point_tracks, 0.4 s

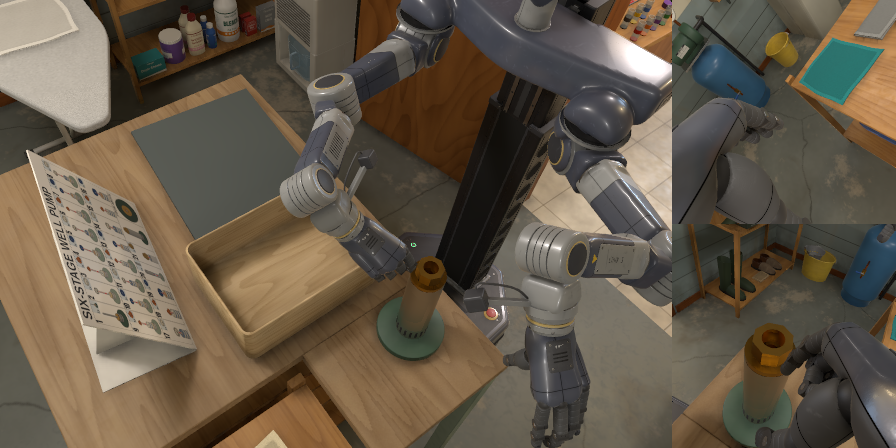R 102 58 1033, 24 27 93, 75 56 -36, 36, tips 15 11 124, 16 80 125, 6 44 74, -10 41 66, -21 39 59. L 267 248 817, -4 58 82, -21 -80 56, 96, tips 15 12 123, 21 -106 124, 4 -106 125, -13 -107 122, -28 -104 102. Base. Camera 1126, 5 -58 -81
0: (380.9, 238.7, 0.922)
1: (380.0, 246.4, 1.044)
2: (404.5, 264.6, 1.023)
3: (0.015, 0.011, 0.124)
4: (0.016, 0.080, 0.125)
5: (0.006, 0.044, 0.074)
6: (-0.010, 0.041, 0.066)
7: (-0.021, 0.039, 0.059)
10: (553.5, 366.2, 0.719)
11: (508.3, 359.6, 0.849)
12: (540.4, 439.3, 0.785)
13: (0.015, 0.012, 0.123)
14: (0.021, -0.106, 0.124)
15: (0.004, -0.106, 0.125)
16: (-0.013, -0.107, 0.122)
17: (-0.028, -0.104, 0.102)
base: (0.000, 0.000, 0.000)

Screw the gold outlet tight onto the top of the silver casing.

0: (394.1, 254.1, 0.905)
1: (390.8, 259.7, 1.027)
2: (416.9, 279.0, 1.007)
3: (0.015, 0.010, 0.124)
4: (0.015, 0.083, 0.125)
10: (553.5, 366.4, 0.719)
11: (508.5, 359.8, 0.850)
12: (540.5, 439.6, 0.785)
base: (0.000, 0.000, -0.001)
